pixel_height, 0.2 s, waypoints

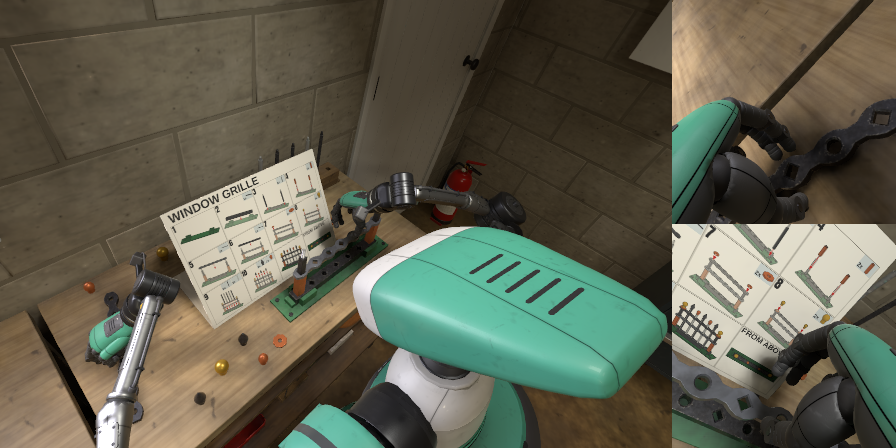R 124 652 624, -1 100 -1, -68 0 73, 38, tips 14 20 124, 24 73 125, 5 73 125, -10 41 58, -21 37 59. L -350 798 340, -1 100 1, 86 1 51, 39, tips 14 -20 124, 24 -74 126, 6 -74 126, -10 -40 66, -22 -40 59. Base. Camera 815, 11 71 69, 99 -15 0

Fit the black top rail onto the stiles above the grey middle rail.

R352211189500499501501t501500500i500501500m501500500r500500503l500501500 L120347018500500500501t500501500i500500500r500500499l500500500 B500500500
